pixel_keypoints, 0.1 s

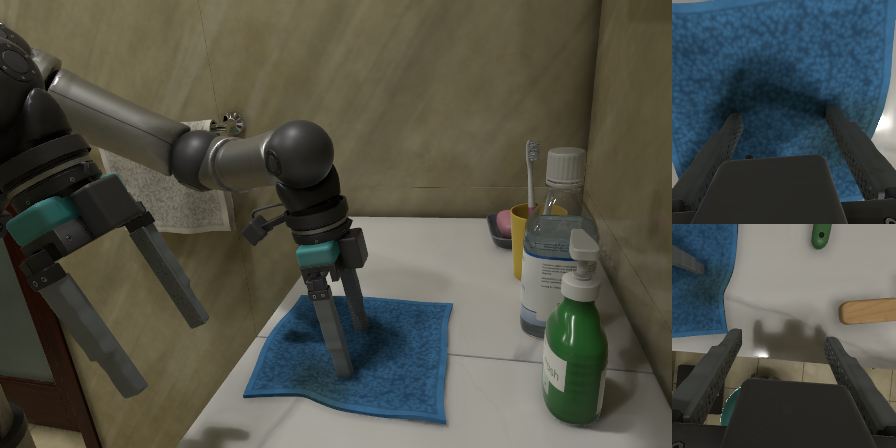R -139 96 394, 47 85 21, -27 37 -89, 80. L 19 137 572, 24 92 31, -25 36 -90, 80. Camera 349, -9 -93 -36

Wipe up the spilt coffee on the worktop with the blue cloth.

R243486499 L482558449497745448517663456
